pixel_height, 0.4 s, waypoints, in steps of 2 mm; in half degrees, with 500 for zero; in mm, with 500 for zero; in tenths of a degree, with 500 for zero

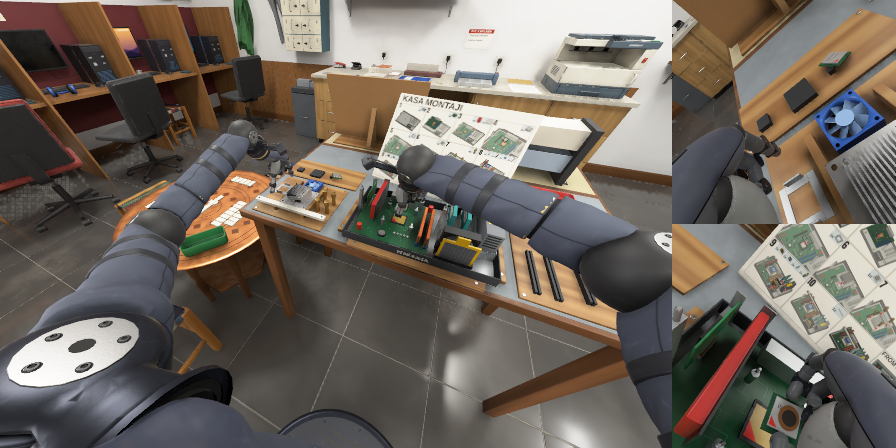R 187 404 499, 0 100 2, 43 -2 90, 20, tips 17 23 106, 17 71 107, 6 45 65, -10 42 58, -22 41 53. L -187 422 677, -1 100 0, -42 0 -91, 71, tips 15 12 123, 16 -104 124, 6 -43 77, -10 -40 66, -21 -39 60. Base. Camera 1262, 0 68 73, 100 0 0

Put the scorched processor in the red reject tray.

R401206433500500500485t500503499i501496499m500500500r500500500l500500500 L282179423500499500499t500495501i499503500m500500498r500500499l501500500 B500500500
